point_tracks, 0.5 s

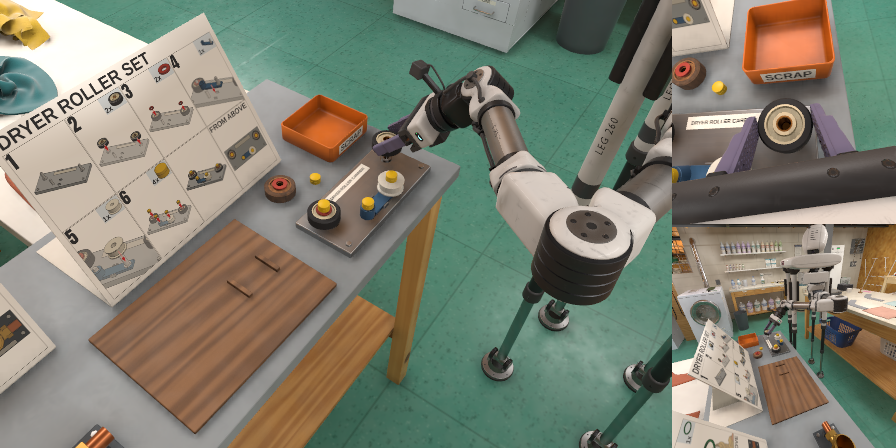R 98 -160 1084, -64 22 74, 46 -66 59, 57. Base. Camera 763, 1 -67 -74
0: (436.2, 114.6, 0.995)
1: (378.7, 149.5, 1.061)
2: (395.4, 125.8, 1.107)
base: (0.000, 0.000, 0.000)

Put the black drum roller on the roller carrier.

0: (434.3, 126.6, 1.014)
1: (379.7, 157.4, 1.085)
2: (392.6, 138.8, 1.121)
